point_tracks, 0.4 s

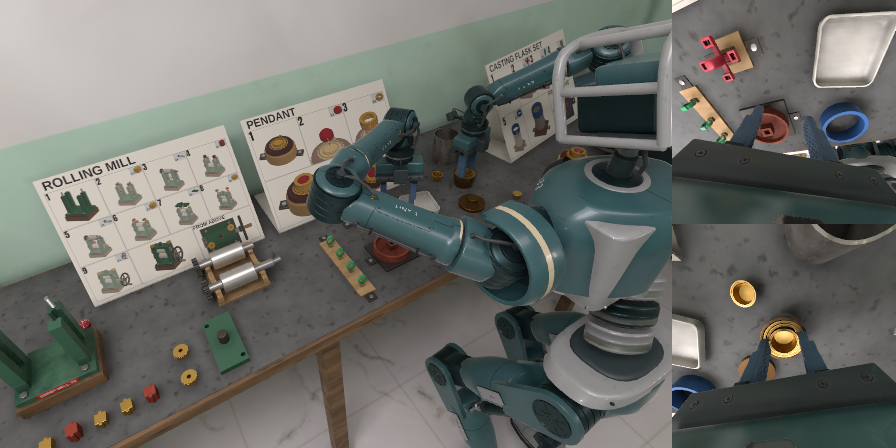R 372 -157 1190, 6 74 67, 72 -50 49, 39. L 153 -49 1036, 5 85 53, 100 -3 -3, 56. Base. Camera 748, -6 -74 -67
0: (472.1, 130.8, 1.109)
1: (459.3, 172.7, 1.175)
2: (470.9, 163.7, 1.204)
10: (398.1, 158.5, 0.972)
11: (411.8, 202.8, 1.034)
12: (381.1, 203.8, 1.037)
base: (0.000, 0.000, 0.000)

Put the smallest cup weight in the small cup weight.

0: (471.9, 130.9, 1.109)
1: (457.7, 173.9, 1.172)
2: (472.3, 162.6, 1.208)
10: (398.1, 158.5, 0.972)
11: (411.8, 202.8, 1.034)
12: (381.1, 203.9, 1.037)
